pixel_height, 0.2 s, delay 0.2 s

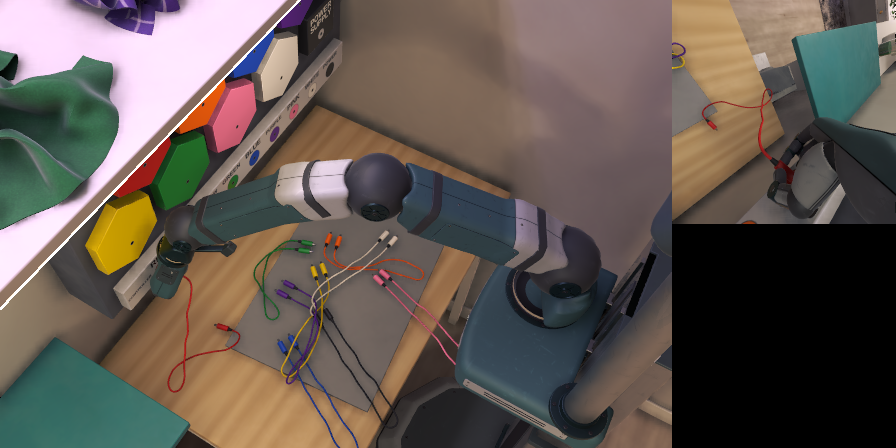R -308 1204 683, -17 76 62, -43 51 -74, 2, tips 18 33 107, 19 54 108, 7 46 63. Base. Camera 1493, 1 83 55, 100 -1 0

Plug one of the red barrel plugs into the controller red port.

R168270297500500500498t500518490i505480483m500500500 B500500500
